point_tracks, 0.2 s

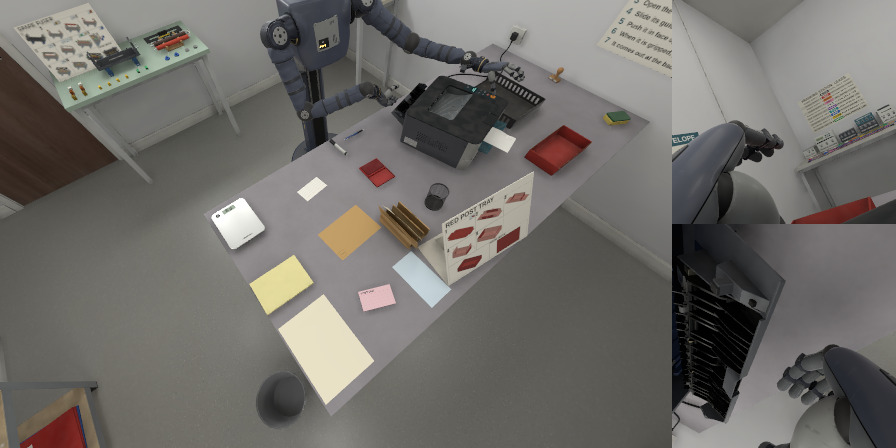R 310 -676 1447, 79 -56 27, 4 48 87, 52, tips 15 13 125, 21 80 125, 4 81 125, -12 81 122, -27 83 109. L 769 -622 1265, 53 83 17, -45 11 89, 96, tips 16 12 123, 21 -106 124, 4 -106 126, -12 -107 122, -28 -104 102. Base. Camera 1084, -4 -49 -87
0: (377.6, 102.3, 1.414)
1: (396.0, 85.7, 1.415)
2: (394.0, 98.2, 1.478)
3: (0.015, 0.013, 0.125)
4: (0.021, 0.080, 0.125)
5: (0.004, 0.081, 0.125)
6: (-0.012, 0.081, 0.122)
7: (-0.027, 0.083, 0.109)
10: (493.7, 60.6, 1.245)
11: (493.0, 92.0, 1.316)
12: (518.5, 78.0, 1.213)
13: (0.016, 0.012, 0.123)
14: (0.021, -0.106, 0.124)
15: (0.004, -0.106, 0.126)
16: (-0.012, -0.107, 0.122)
17: (-0.028, -0.104, 0.102)
base: (0.000, 0.000, 0.000)

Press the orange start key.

0: (377.6, 102.3, 1.414)
1: (395.9, 85.7, 1.415)
2: (393.9, 98.2, 1.478)
10: (492.6, 62.7, 1.253)
11: (492.0, 93.9, 1.324)
12: (517.2, 80.1, 1.221)
13: (0.015, 0.012, 0.123)
15: (0.004, -0.106, 0.125)
